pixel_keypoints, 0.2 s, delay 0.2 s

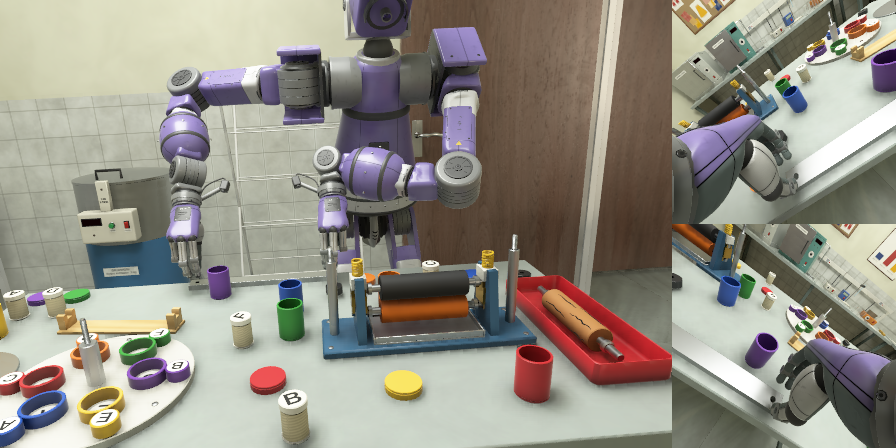R -308 97 974, 5 96 27, 6 27 -96, 28, tips 15 25 124, 24 68 125, 6 67 125, -10 40 66. L -14 78 984, 5 96 27, -5 -27 96, 27, tips 15 -26 124, 24 -68 125, 6 -68 125, -10 -40 66. Base. Camera 1190, -5 -96 -28

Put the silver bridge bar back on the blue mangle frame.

R352487501362560505356573497t500494500i500506500m500507500r500500499 L489475503491547506492559499t500506500i500494500m500494500r500500500 B500500500
